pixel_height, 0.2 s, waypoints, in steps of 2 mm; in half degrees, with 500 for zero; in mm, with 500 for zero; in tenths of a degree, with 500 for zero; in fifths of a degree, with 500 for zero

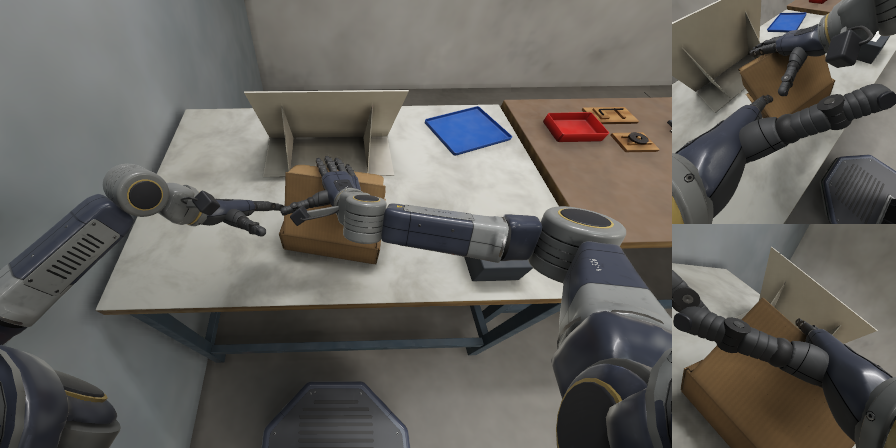R -18 544 445, -16 94 29, -15 -31 94, 96, tips 123 3 33, 27 145 95, 4 153 102, -18 145 98, -39 121 88. L -161 515 309, 29 90 -32, -47 -16 -87, 96, tips 122 -2 32, 27 -143 97, 4 -153 102, -17 -145 97, -40 -123 85. Base. Head 0 55. Camera 1461, 0 82 57, 100 0 0

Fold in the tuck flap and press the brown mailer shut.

R328202449493499504500t499497499i500502497m500500500r500500500l497503496 L257243473500500500499t500501499i500500499m500499499r499497495l500500500 B500500500 E500500
